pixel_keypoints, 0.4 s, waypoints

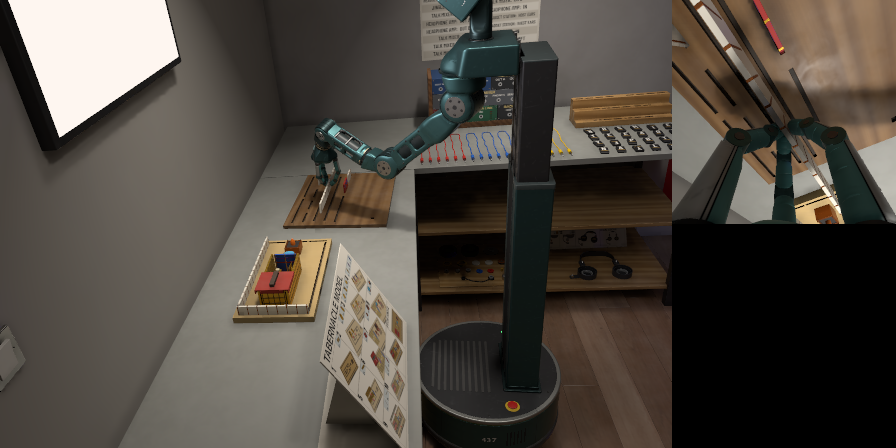R -31 -159 2133, 12 87 49, 35 42 -84, 2, tips 0 -7 152, 12 7 153, -6 4 151. Base. Camera 992, -11 -87 -48

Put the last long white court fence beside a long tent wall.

R480410435484454439488459434t500513492i479488487m516491489 B500500500
